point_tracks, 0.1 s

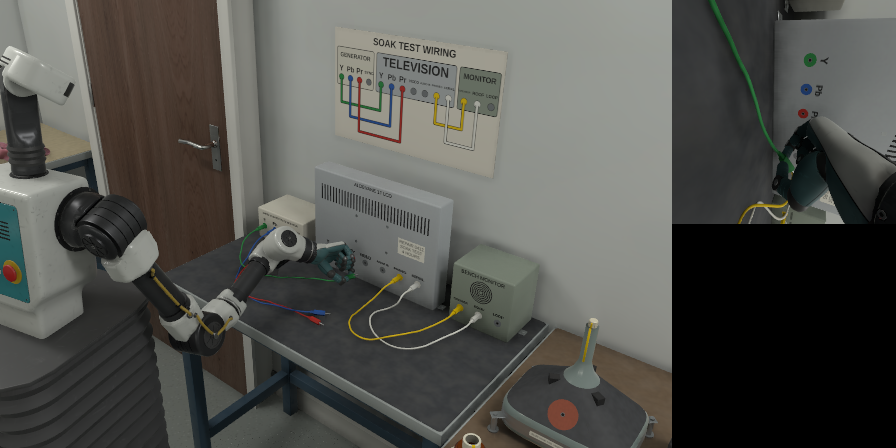R 43 145 1681, 73 68 0, 40 -43 81, 0, tips 18 35 105, 19 55 108, 6 45 62, -10 43 56, -23 43 51. Base. Camera 1703, 0 -90 -44
0: (317.8, 247.2, 1.681)
1: (349.9, 280.4, 1.673)
2: (352.8, 276.6, 1.689)
3: (0.018, 0.035, 0.105)
4: (0.019, 0.055, 0.108)
5: (0.006, 0.045, 0.062)
6: (-0.010, 0.043, 0.056)
7: (-0.023, 0.043, 0.051)
base: (0.000, 0.000, 0.000)

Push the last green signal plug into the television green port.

0: (312.3, 244.6, 1.671)
1: (345.6, 276.9, 1.674)
2: (347.5, 273.2, 1.691)
3: (0.019, 0.043, 0.101)
4: (0.022, 0.044, 0.101)
7: (-0.022, 0.042, 0.050)
